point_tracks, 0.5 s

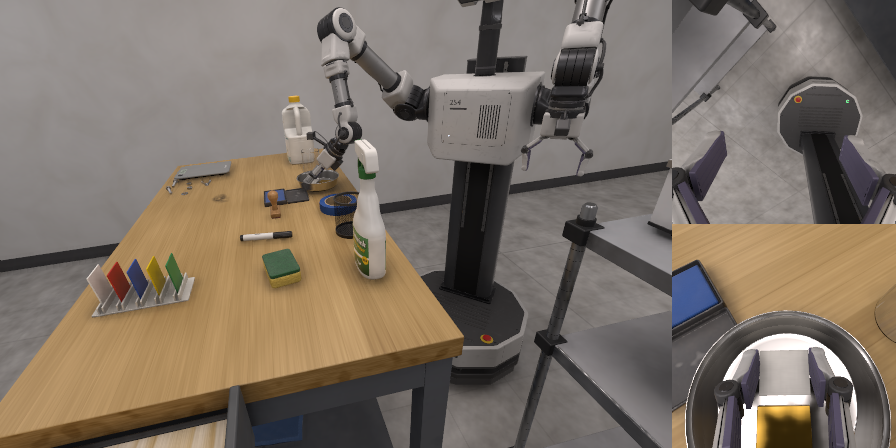R -88 -161 1200, -59 59 55, 33 -45 83, 44. L 496 -120 781, 7 89 45, -83 -20 52, 96. Camera 1339, -7 -89 -45
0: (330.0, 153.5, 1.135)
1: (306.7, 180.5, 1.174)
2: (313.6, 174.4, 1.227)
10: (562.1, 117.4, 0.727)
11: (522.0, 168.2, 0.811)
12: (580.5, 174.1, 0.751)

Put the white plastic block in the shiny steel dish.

0: (330.1, 153.6, 1.135)
1: (306.0, 181.2, 1.169)
2: (314.4, 173.9, 1.233)
10: (562.3, 117.4, 0.727)
11: (522.0, 168.2, 0.811)
12: (580.6, 174.2, 0.751)
